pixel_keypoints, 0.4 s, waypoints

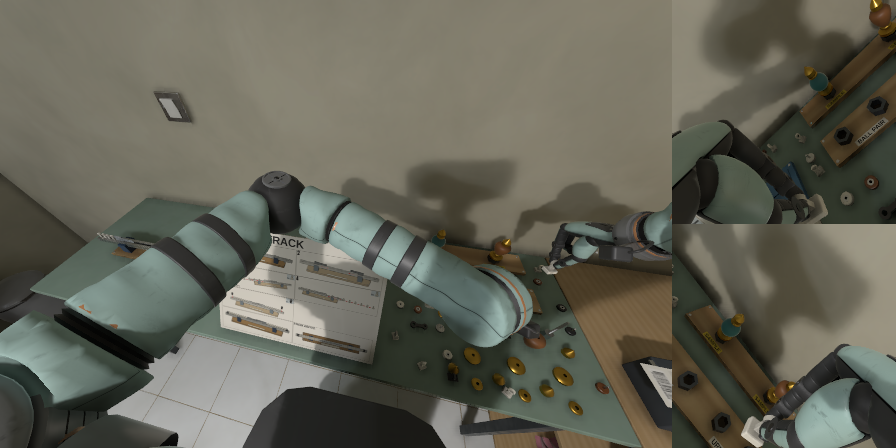R 415 70 421, 2 76 66, 10 -65 75, 0, tips 13 34 104, 14 44 106, 6 37 53. L 192 145 445, 2 70 71, -13 71 -69, 0, tips 12 -31 104, 14 -42 105, 6 -37 53. Base. Head 11 41. Camera 645, -2 -70 -71

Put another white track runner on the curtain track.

R762433373709527415703515415t501509497i502492498m500500500 L616555501t501492498i501507497m500500500 B500500500 E500500
